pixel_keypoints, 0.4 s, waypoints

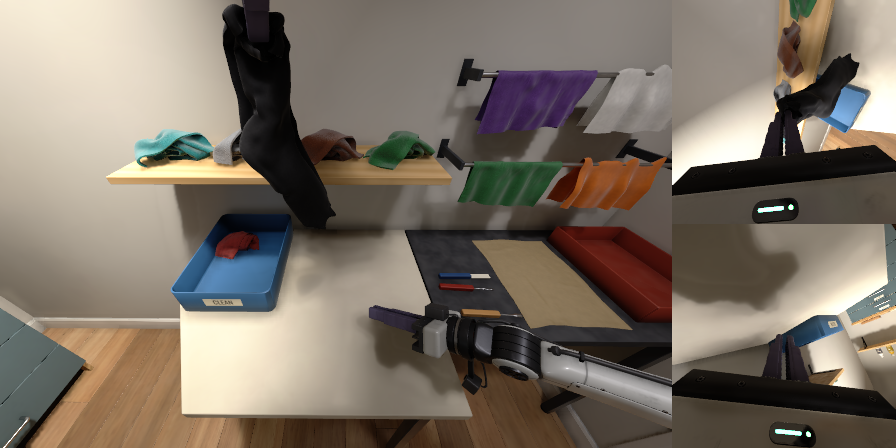R 96 210 532, -72 4 69, -69 -3 -72, 7. L -93 -237 264, -25 7 96, 22 98 -1, 5. Base. Head 0 38. Camera 576, 0 -79 -61

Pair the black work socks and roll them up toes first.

R580636517535597506530616521 L405072501423212501418188500
